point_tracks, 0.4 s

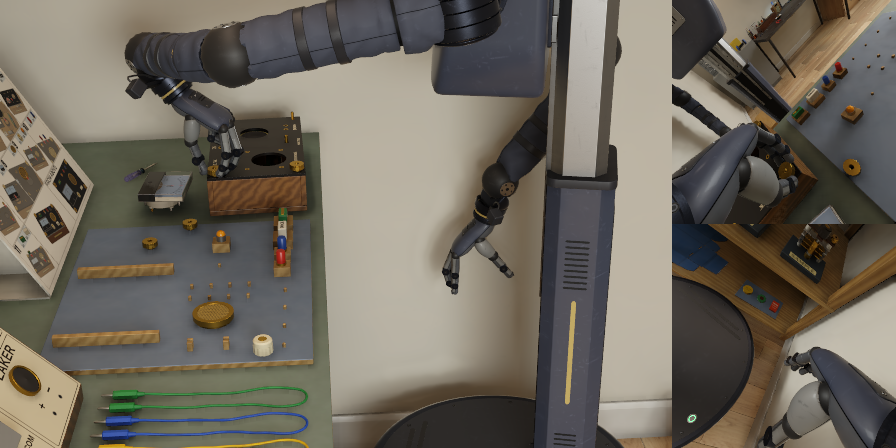R 299 116 2309, 37 85 37, -92 28 27, 96, tips 15 -12 123, 21 106 124, 4 106 125, -13 107 122, -28 104 102. L -211 -97 1927, 4 90 43, -97 -6 22, 18, tips 16 -30 124, 25 -61 125, 7 -65 125, -11 -43 56, -22 -42 51. Base. Camera 1658, -4 -90 -44
0: (461.2, 229.8, 2.264)
1: (507.1, 271.9, 2.293)
2: (453.3, 286.8, 2.324)
3: (0.015, -0.012, 0.123)
4: (0.021, 0.106, 0.124)
5: (0.004, 0.106, 0.125)
6: (-0.013, 0.107, 0.122)
7: (-0.028, 0.104, 0.102)
10: (205.9, 100.6, 1.875)
11: (201.9, 166.2, 1.931)
12: (222.6, 167.3, 1.923)
13: (0.016, -0.030, 0.124)
14: (0.025, -0.061, 0.125)
15: (0.007, -0.065, 0.125)
16: (-0.011, -0.043, 0.056)
17: (-0.022, -0.042, 0.051)
base: (0.000, 0.000, 0.000)

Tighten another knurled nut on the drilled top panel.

0: (461.2, 229.8, 2.265)
1: (507.1, 271.9, 2.294)
2: (453.3, 286.8, 2.325)
10: (207.0, 99.8, 1.877)
11: (199.1, 165.0, 1.935)
12: (227.8, 166.5, 1.923)
13: (0.015, -0.022, 0.124)
14: (0.024, -0.071, 0.125)
15: (0.007, -0.070, 0.125)
16: (-0.011, -0.042, 0.059)
17: (-0.022, -0.040, 0.054)
